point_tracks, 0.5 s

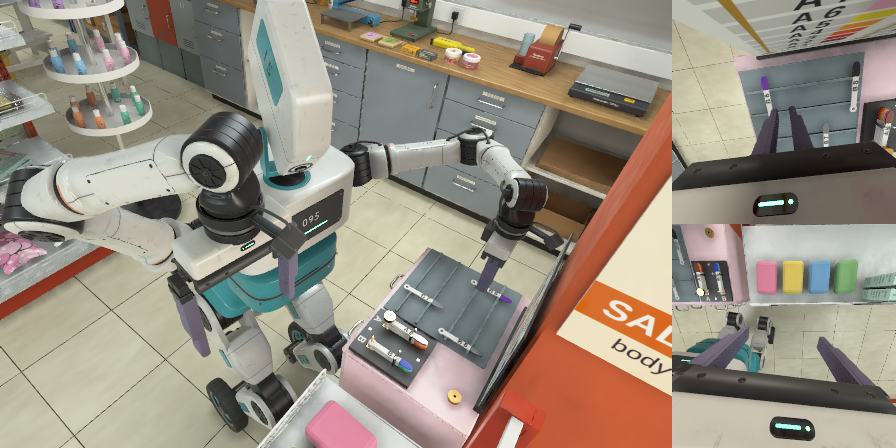R -122 124 568, -6 74 67, -72 44 -54, 128. L 347 136 967, -6 74 67, -60 51 -62, 20. Base. Camera 785, 6 -74 -67
0: (237.1, 252.7, 0.487)
1: (288.2, 285.6, 0.608)
2: (197.3, 345.9, 0.527)
10: (501.1, 244.8, 0.887)
11: (480.8, 286.6, 0.954)
12: (487.3, 276.3, 0.979)
base: (0.000, 0.000, 0.000)

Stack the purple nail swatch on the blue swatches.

0: (237.1, 252.5, 0.487)
1: (288.2, 285.5, 0.608)
2: (197.3, 345.8, 0.527)
10: (506.3, 247.9, 0.918)
11: (486.5, 288.0, 0.986)
12: (492.7, 277.9, 1.011)
